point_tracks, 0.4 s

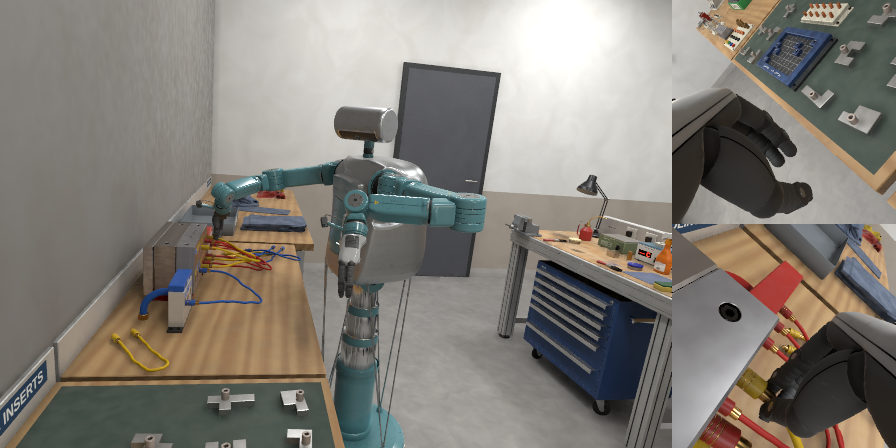R -485 53 1796, -14 98 17, -16 -19 97, 3, tips 14 31 124, 22 50 125, 5 48 123. L 20 163 1104, -8 97 21, 4 -21 98, 28, tips 15 -25 124, 21 -68 125, 4 -69 125. Base. Camera 633, 8 -97 -22
0: (218.7, 207.2, 1.776)
1: (215.5, 236.7, 1.785)
2: (216.0, 235.5, 1.807)
3: (0.014, 0.031, 0.124)
4: (0.022, 0.050, 0.125)
5: (0.005, 0.048, 0.123)
10: (347.4, 242.0, 1.078)
11: (343.3, 284.8, 1.127)
12: (342.9, 291.7, 1.080)
13: (0.015, -0.025, 0.124)
14: (0.021, -0.068, 0.125)
15: (0.004, -0.069, 0.125)
base: (0.000, 0.000, 0.000)

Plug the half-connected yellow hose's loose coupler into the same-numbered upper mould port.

0: (223.3, 201.2, 1.774)
1: (219.7, 231.4, 1.771)
2: (220.6, 228.9, 1.818)
3: (0.015, 0.025, 0.124)
4: (0.021, 0.071, 0.125)
5: (0.004, 0.070, 0.125)
10: (347.6, 241.9, 1.078)
11: (343.4, 284.8, 1.127)
12: (343.0, 291.6, 1.080)
